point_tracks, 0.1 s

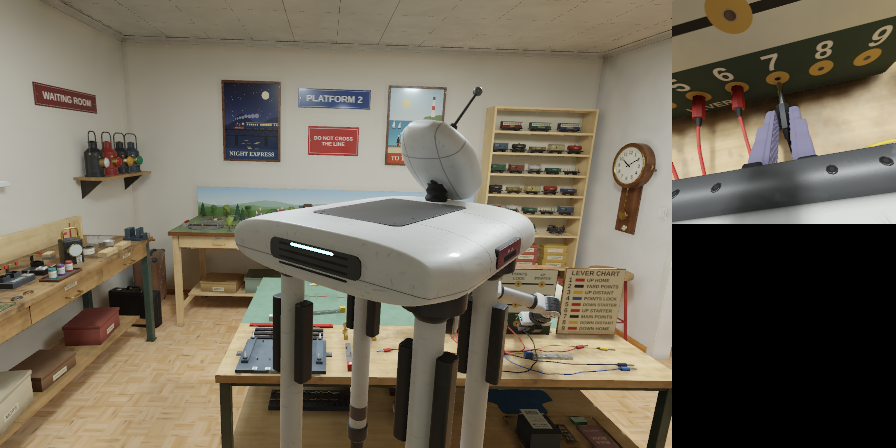R 770 427 1584, -3 56 83, 100 2 3, 14. Base. Camera 766, 3 -98 -20
0: (535.8, 316.4, 1.484)
1: (518.2, 326.8, 1.583)
2: (526.2, 326.9, 1.584)
base: (0.000, 0.000, 0.000)

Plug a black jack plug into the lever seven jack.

0: (534.7, 315.6, 1.491)
1: (518.9, 326.1, 1.590)
2: (523.7, 326.1, 1.591)
